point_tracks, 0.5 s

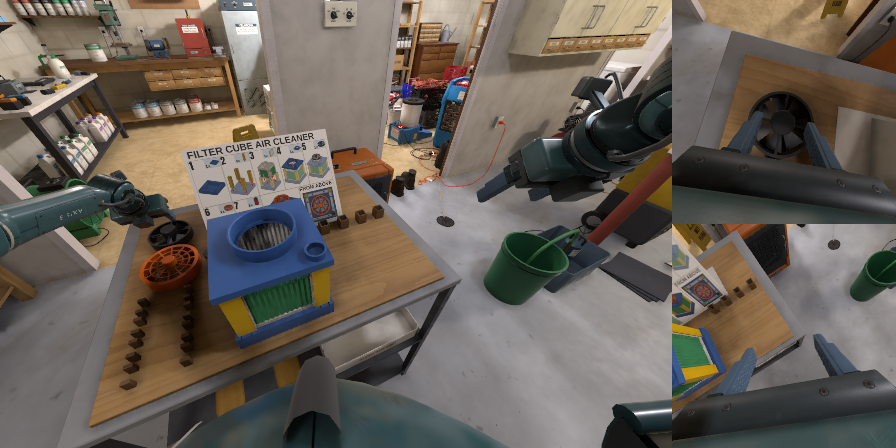R 289 -50 392, -3 27 96, 100 -3 4, 80. L -519 -11 697, -22 28 94, 92 -26 29, 59. Base. Head -4 41. Camera 551, 0 -75 -66
0: (586.4, 152.0, 0.277)
1: (480.7, 193.5, 0.390)
2: (539.2, 192.1, 0.394)
10: (134.7, 205.2, 0.585)
11: (173.2, 215.9, 0.709)
12: (142.6, 222.9, 0.686)
base: (0.000, 0.000, 0.000)
head: (-0.067, 0.720)

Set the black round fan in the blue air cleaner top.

0: (586.2, 152.0, 0.277)
1: (480.6, 193.5, 0.390)
2: (539.2, 192.1, 0.394)
10: (145.0, 214.1, 0.620)
11: (180.0, 223.2, 0.744)
12: (151.0, 230.0, 0.721)
